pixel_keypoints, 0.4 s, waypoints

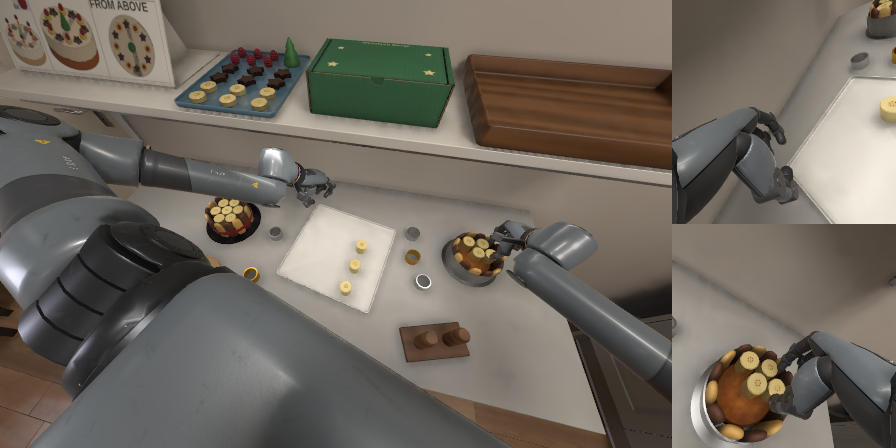R 446 68 626, 0 57 82, 46 -73 51, 21, tips 17 20 124, 26 73 125, 6 44 75, -13 40 66. L -56 -79 721, 0 56 83, -71 58 -39, 19, tips 17 -22 108, 26 -71 109, 6 -44 75, -13 -40 67. Base. Head 30 56. Camera 660, 0 -56 -83

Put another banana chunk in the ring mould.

R620484503604534499600511509t500501500i500499499m500500499r500500500 L479420501476468498487456503t500500500i500500500m500500499r500500499
